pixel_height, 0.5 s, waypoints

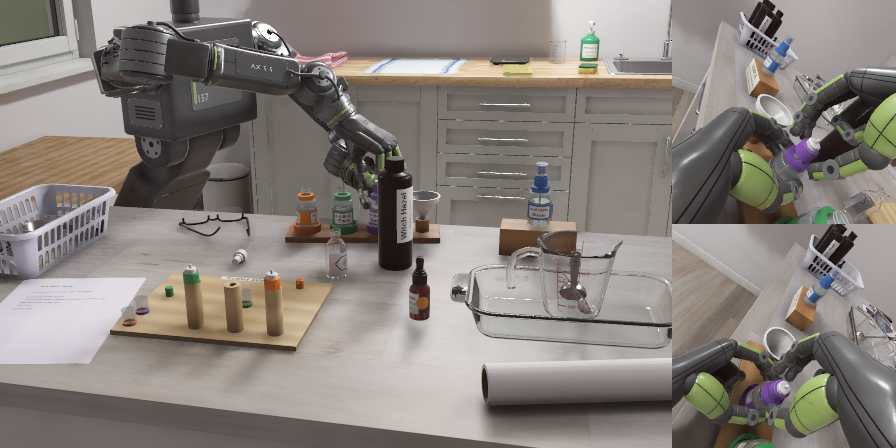R 68 409 1417, 5 100 5, 95 -3 -30, 35, tips 15 22 124, 24 71 125, 6 72 125, -10 41 66, -21 39 60. L 71 449 1420, -17 26 -95, -98 1 18, 32, tips 15 -23 124, 25 -71 126, 6 -71 125, -10 -42 56, -22 -41 51. Base. Camera 512, -1 32 95, 100 3 0

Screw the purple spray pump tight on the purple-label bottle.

R379183104501424499500t500500500i500500500m500500500r500500500l500500499 L379203063500500500485t502477494i498514496m500511496r500500501l500500500 B500500500
